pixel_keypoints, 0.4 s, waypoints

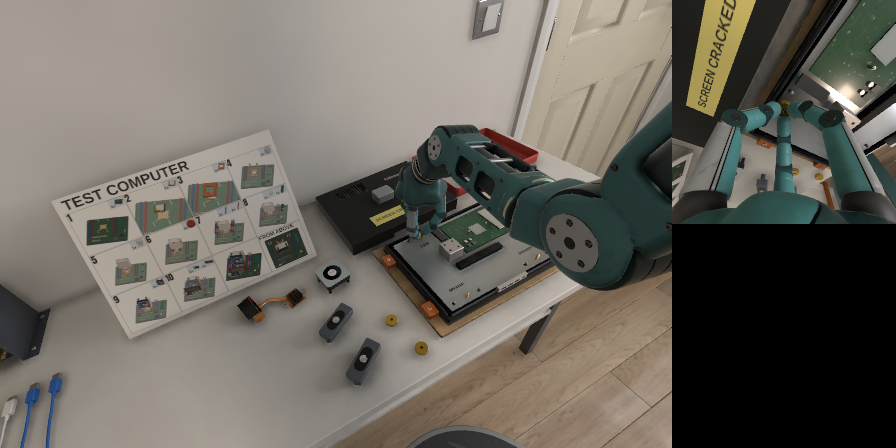R 182 11 709, 13 74 66, 48 54 -69, 9, tips 0 -13 154, 11 7 154, -11 6 154. Base. Camera 559, -13 -73 -67

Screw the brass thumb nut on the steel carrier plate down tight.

R583438497576504489587505508t500502499i499499499m501500499 B500500500
